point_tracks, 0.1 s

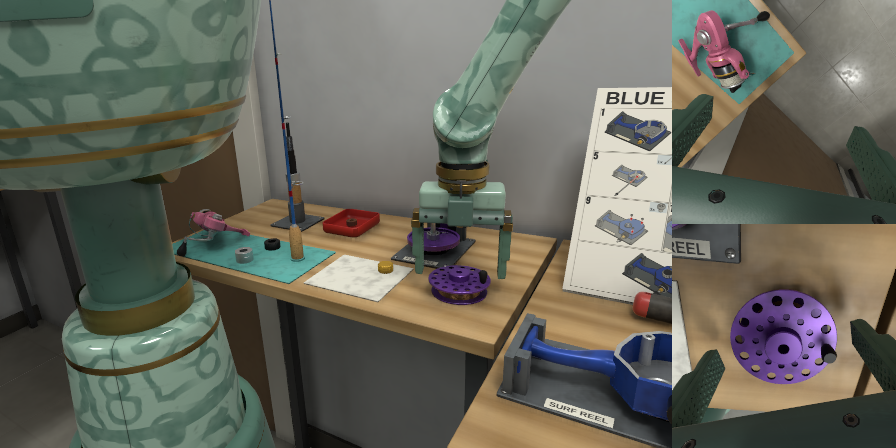R 179 61 711, 6 94 34, 96 3 -27, 104. L -348 -149 915, 7 94 34, -100 7 1, 110. Base. Camera 355, -7 -94 -34
0: (460.9, 185.1, 0.671)
1: (415.6, 263.0, 0.728)
2: (504.0, 267.9, 0.695)
10: (133.9, 75.9, 0.874)
11: (112.9, 145.6, 0.916)
12: (182.3, 140.4, 0.914)
base: (0.000, 0.000, 0.000)

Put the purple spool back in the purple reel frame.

0: (460.6, 199.4, 0.678)
1: (415.9, 275.4, 0.735)
2: (503.4, 280.8, 0.702)
10: (133.9, 75.9, 0.874)
11: (112.9, 145.6, 0.916)
12: (182.3, 140.5, 0.914)
